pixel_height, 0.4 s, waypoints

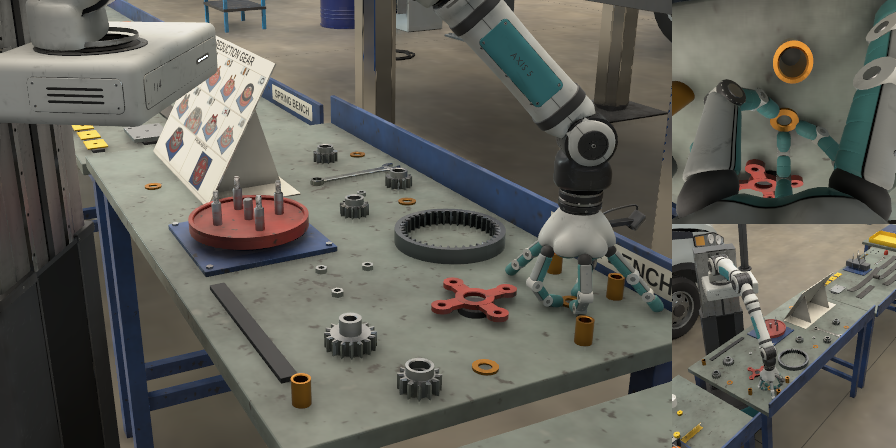R 333 584 1150, 0 100 0, -58 0 -81, 29, tips 0 -22 132, 111 -36 130, 13 18 132, -13 18 132, -111 -36 130. Base. Camera 584, -1 37 93, 100 2 0

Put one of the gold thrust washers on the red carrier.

R564285031500500500484t500504497i494502505m498497498r502498498l506502505 B500500500
